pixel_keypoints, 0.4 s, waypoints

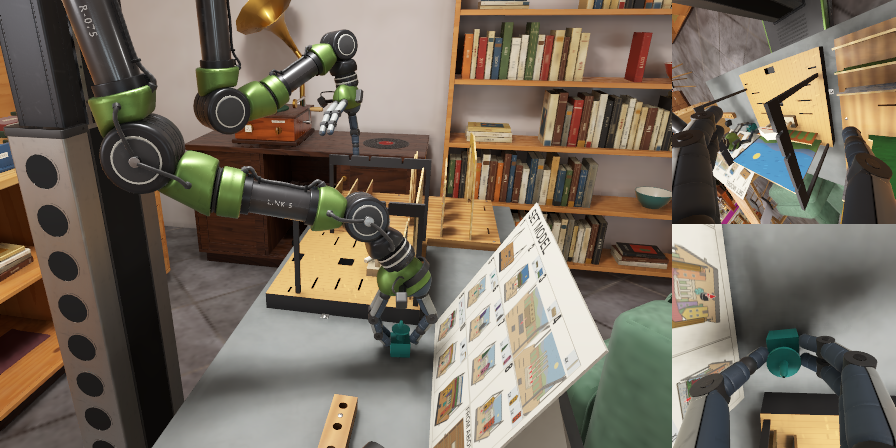R 114 197 887, 0 93 38, -100 -3 7, 32, tips 0 -25 145, 12 24 147, -12 24 146. L 16 -209 1262, -12 97 -20, 51 23 83, 126, tips 0 75 146, 12 -74 147, -12 -75 147. Base. Camera 529, 0 -93 -38

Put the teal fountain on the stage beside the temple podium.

R566565495574657496553655495t500511497i500491498m500491498 L511309500t500500500i500500500m500500500 B500500500
